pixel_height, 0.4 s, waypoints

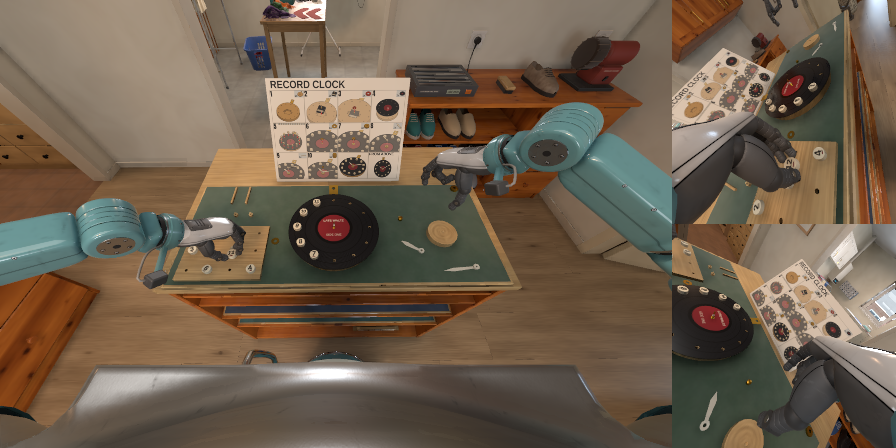R 234 375 351, 0 100 1, -51 -1 86, 47, tips 15 5 124, 15 89 124, 6 43 74. L -248 470 250, 0 100 0, -71 0 -71, 16, tips 15 -30 125, 24 -59 126, 6 -63 125. Base. Head 0 55. Camera 552, 0 82 58, 100 0 0

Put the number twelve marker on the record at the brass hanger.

R438191176500500500499t500500500i500500500m500500500 L266227088500509500485t502495499i499505498m500500499 B500500500 E499500
